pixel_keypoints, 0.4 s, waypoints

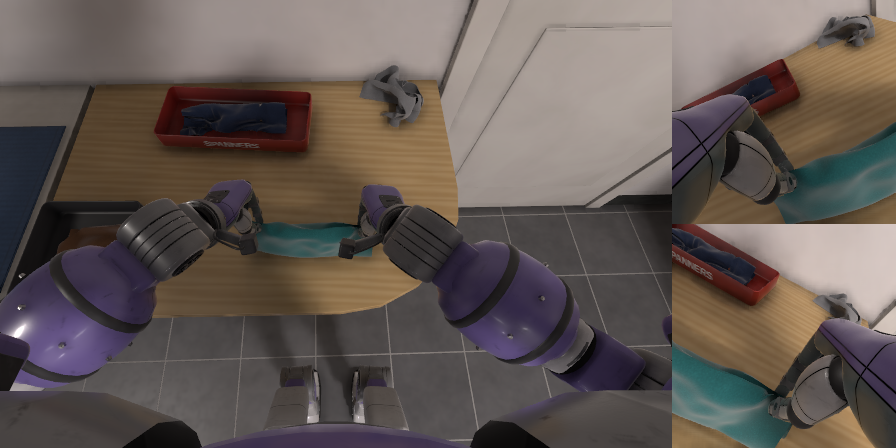R 48 3 591, -18 40 90, -1 -92 40, 0, tips 16 37 124, 16 54 125, 6 45 64, -10 43 56. L -138 -2 574, 18 40 90, 1 91 -41, 0, tips 15 -40 123, 16 -54 125, 7 -45 63, -10 -43 56. Base. Head 0 66. Camera 639, 0 -41 -91

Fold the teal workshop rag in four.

R543427546525485538524471538t500509497i501493498m500500500r500500499 L393418549423480540423465540t502487495i503514494m500501501r500501502 B500500500 E500499
